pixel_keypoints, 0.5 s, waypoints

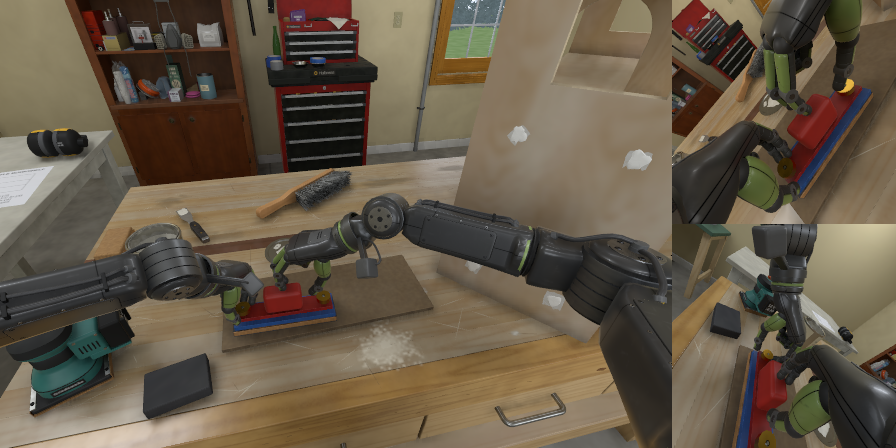R -70 115 603, -24 76 60, -96 -27 -5, 40, tips 15 19 125, 24 74 125, 6 75 125, -10 40 66, -22 39 60. L -178 160 610, 0 82 58, -20 57 -80, 33, tips 15 -23 124, 24 -70 125, 6 -71 125, -10 -40 66, -22 -40 59. Base. Head -12 36. Camera 551, 0 -81 -59

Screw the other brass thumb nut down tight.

R474527510480603507446590508t500500500i500500500m499501502r500500499l500500500 L396552501408636509407610495t500495500i500505500m500505500r500500500l501501501 B500500500
